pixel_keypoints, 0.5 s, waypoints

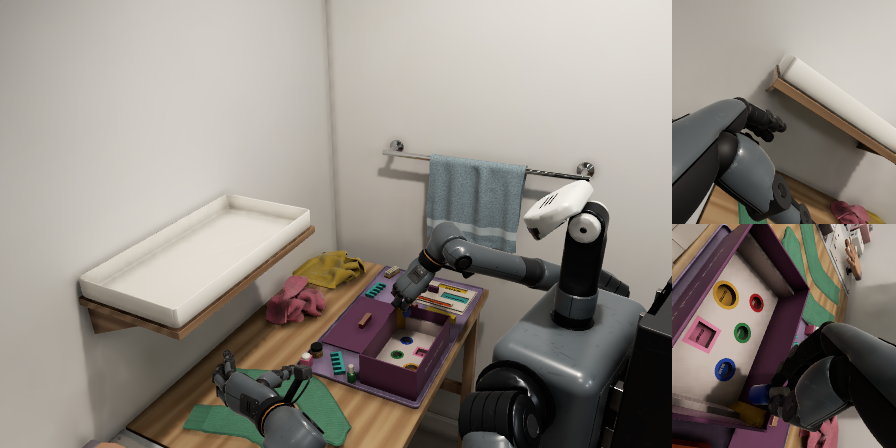R 185 210 1488, -13 56 82, -74 49 -46, 6, tips 17 34 123, 25 59 125, 6 56 125, -13 42 59. L -139 255 1011, 10 -16 98, 99 10 -9, 96, tips 17 13 122, 29 -106 123, 6 -107 125, -18 -107 121. Base. Camera 974, -4 -90 -43

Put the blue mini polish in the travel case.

R582621504572648502568654504t501505498i500498500m500497499r500499501 L404757500 B500500500
